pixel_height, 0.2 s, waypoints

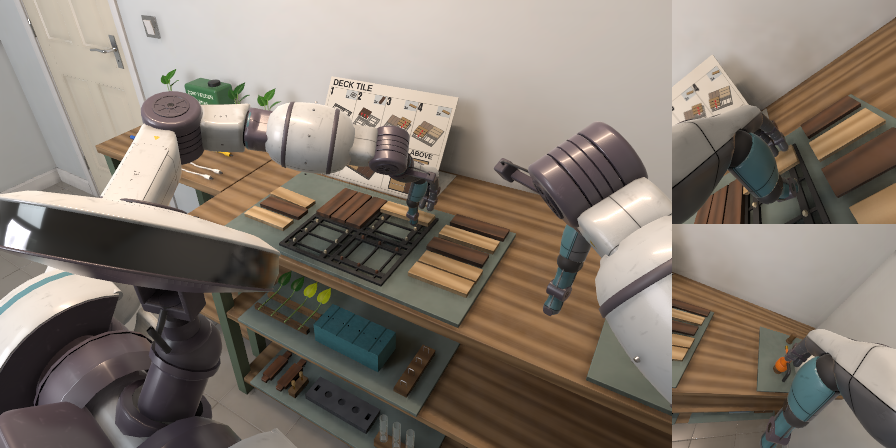R 326 476 504, 0 100 0, 86 0 51, 119, tips 21 -14 152, 30 130 154, 6 130 155. L 173 680 1006, 2 100 4, -58 4 -81, 51, tips 22 -22 154, 30 -93 155, 6 -94 154. Base. Camera 753, -3 57 82, 100 6 0

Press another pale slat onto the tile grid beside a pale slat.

R588282277500499500500t500500500i500500500m500500500 L441231071498499501499t500500500i500500500m500500500 B500500500
